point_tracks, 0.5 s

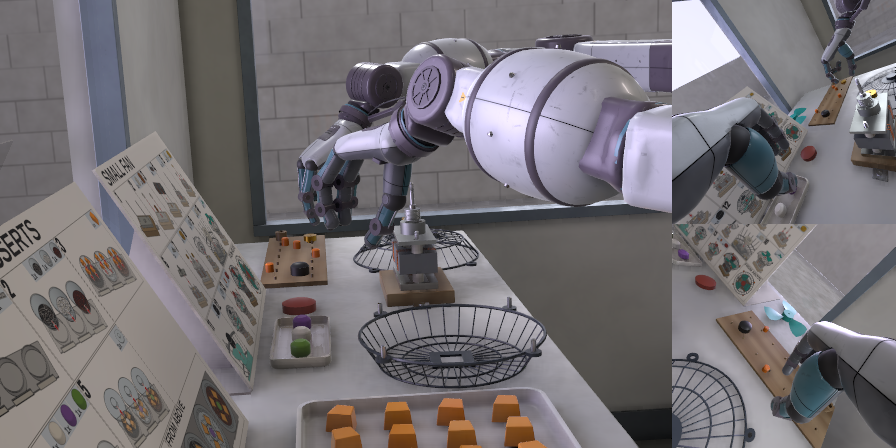R -11 -20 1646, 6 98 21, -90 14 -41, 23, tips 21 28 153, 22 90 155, 8 54 93. L 28 0 1191, -19 88 43, 67 44 -59, 40, tips 22 -28 153, 30 -88 154, 6 -88 154. Base. Camera 386, -5 -98 -20
0: (324.8, 146.6, 1.621)
1: (339.7, 210.4, 1.655)
2: (318.2, 213.7, 1.637)
3: (0.021, 0.028, 0.153)
4: (0.022, 0.090, 0.155)
5: (0.008, 0.054, 0.093)
10: (375.1, 139.0, 1.139)
11: (372.0, 233.1, 1.173)
12: (340.5, 213.1, 1.208)
13: (0.022, -0.028, 0.153)
14: (0.030, -0.088, 0.154)
15: (0.006, -0.088, 0.154)
base: (0.000, 0.000, 0.000)

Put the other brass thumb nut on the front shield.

0: (303.7, 155.1, 1.703)
1: (314.1, 215.9, 1.739)
2: (301.1, 219.0, 1.716)
3: (0.022, 0.037, 0.151)
4: (0.023, 0.078, 0.153)
5: (0.008, 0.054, 0.092)
10: (374.9, 139.2, 1.138)
11: (371.8, 233.3, 1.173)
12: (340.5, 213.4, 1.208)
